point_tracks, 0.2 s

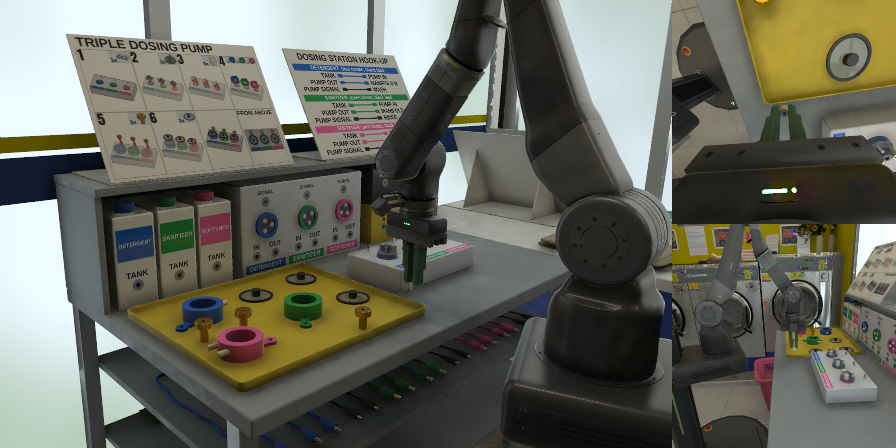R 146 100 1076, -2 97 24, -64 -19 74, 12. Base. Camera 418, 1 -97 -24
0: (415.6, 213.8, 1.047)
1: (418.7, 278.1, 1.064)
2: (406.3, 273.7, 1.088)
base: (0.000, 0.000, 0.000)

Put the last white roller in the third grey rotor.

0: (407.5, 199.6, 1.088)
1: (408.8, 260.9, 1.110)
2: (400.4, 258.8, 1.123)
